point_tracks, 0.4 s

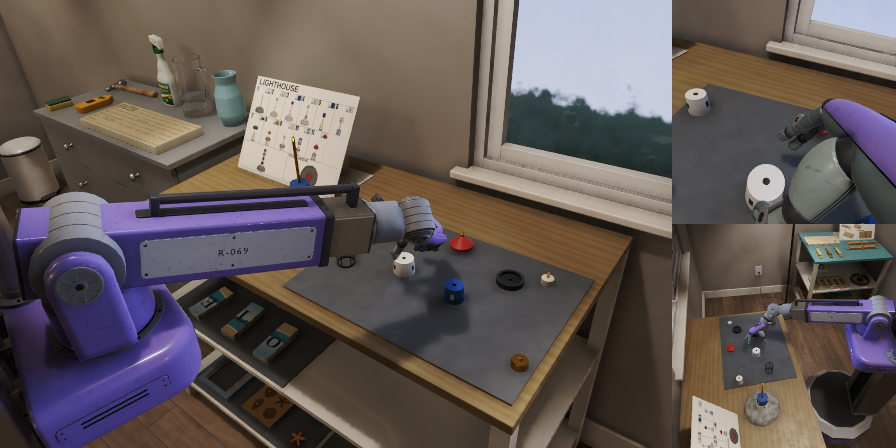R 160 49 1165, -25 57 78, 73 -43 54, 66, tips 15 7 122, 24 88 123, 6 88 123, -8 32 78, -18 32 71. Camera 1565, -9 -84 -54
0: (428.6, 213.1, 1.071)
1: (394.6, 254.0, 1.141)
2: (420.2, 236.4, 1.188)
3: (0.015, 0.007, 0.122)
4: (0.024, 0.088, 0.123)
5: (0.006, 0.088, 0.123)
6: (-0.008, 0.032, 0.078)
7: (-0.018, 0.032, 0.071)

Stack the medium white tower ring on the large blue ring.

0: (433.7, 217.9, 1.068)
1: (399.5, 258.8, 1.138)
2: (425.1, 241.1, 1.185)
3: (0.015, 0.006, 0.122)
6: (-0.009, 0.031, 0.078)
